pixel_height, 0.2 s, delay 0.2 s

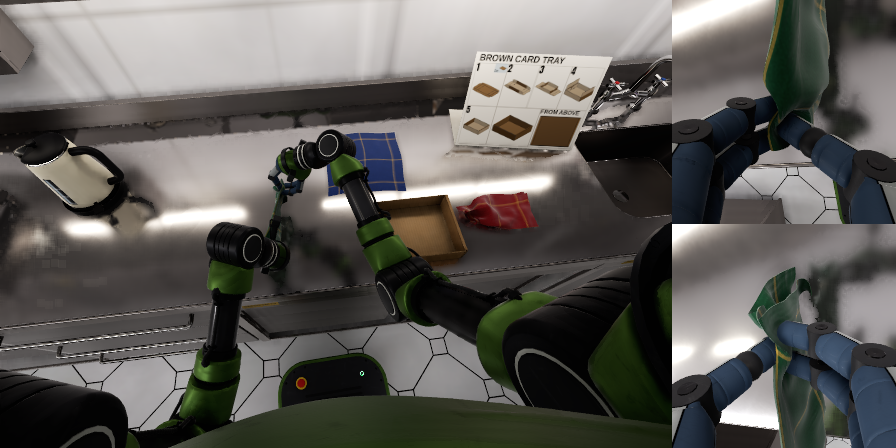R -148 706 507, -38 93 5, 92 38 -13, 0, tips 0 -9 145, 12 5 144, -12 5 145. L -178 707 305, -30 87 39, 92 38 -13, 0, tips 0 4 143, 12 -8 146, -12 -7 148. Base. Camera 847, 0 88 48, 100 0 0

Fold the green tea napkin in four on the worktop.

R305184161495503465500t500507497i500496498m500495498 L287251160504504465500t500498500i500504499m500509496 B500500500
